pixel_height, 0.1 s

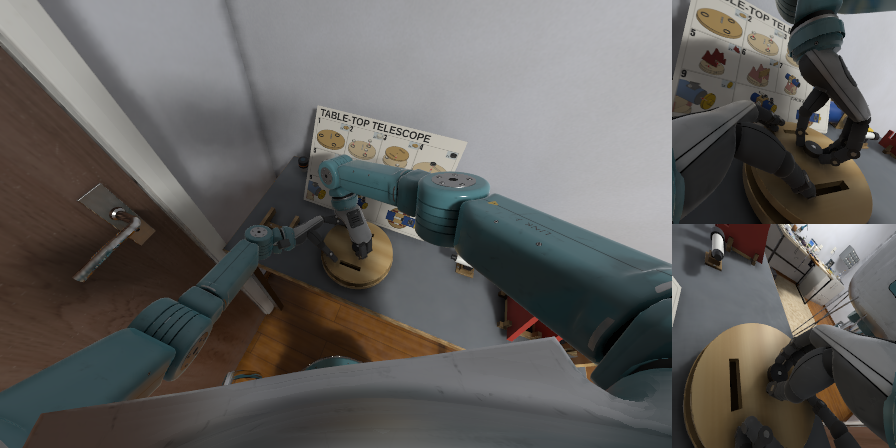R 60 593 324, 0 100 0, 41 0 -91, 28, tips 15 25 125, 24 68 125, 7 67 126. L 13 598 341, 85 45 -27, -35 8 -94, 96, tips 18 9 122, 24 -106 124, 6 -107 125. Base. Camera 654, 0 83 56, 100 0 0

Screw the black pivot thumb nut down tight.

R356245061500505500485t500500500i500499501m500498500 L339241052499500501500t494498500i500500500m497500500 B500500500
